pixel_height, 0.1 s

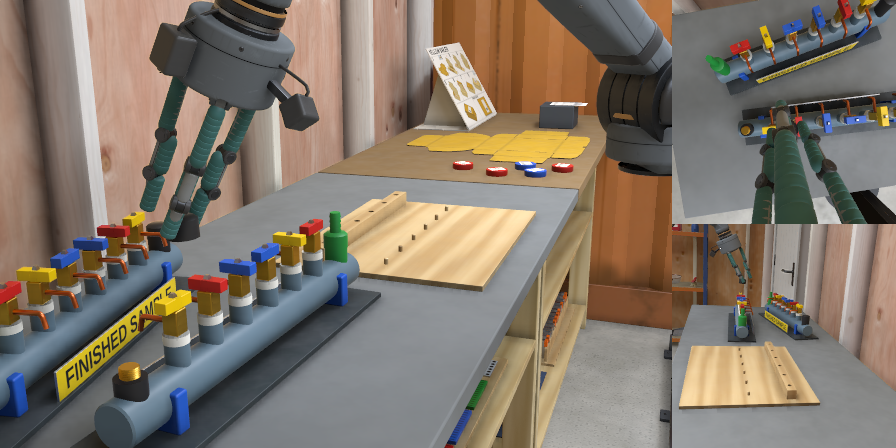R -166 188 746, -42 89 16, -13 -24 96, 38. Base. Camera 397, -1 27 96, 100 2 0

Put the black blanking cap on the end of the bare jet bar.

R141233200500495501491
